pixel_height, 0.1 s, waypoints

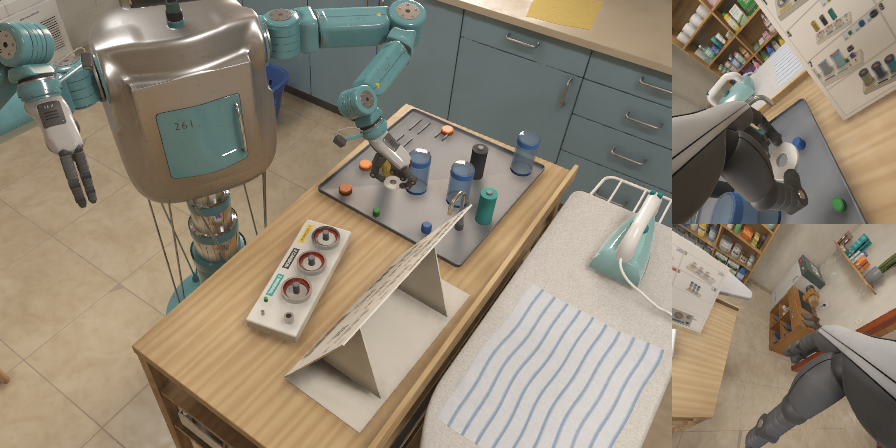R -430 699 792, 0 100 0, 43 0 -90, 96, tips 15 -12 123, 21 106 124, 4 106 125. L 130 1016 1114, 0 100 0, -88 0 47, 23, tips 16 -21 107, 17 -73 108, 6 -45 62. Base. Camera 1142, 0 72 70, 100 0 0

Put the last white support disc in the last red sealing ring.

R081175443500500500500 L376197124499516500484t500493498i500506498m500500500 B500500500
